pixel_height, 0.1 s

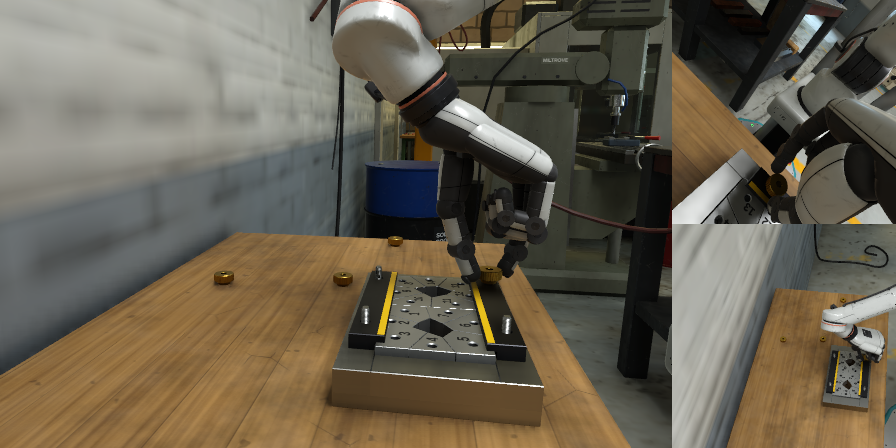R 180 167 584, 3 100 1, 100 -3 9, 12, tips 15 43 177, 31 91 178, 9 63 99, -14 58 89, -30 58 80. Base. Camera 243, 0 20 98, 100 -1 0

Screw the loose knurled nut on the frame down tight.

R488263076500500500488t490509500i510492500m500500500r500500500l500500500 B500500500
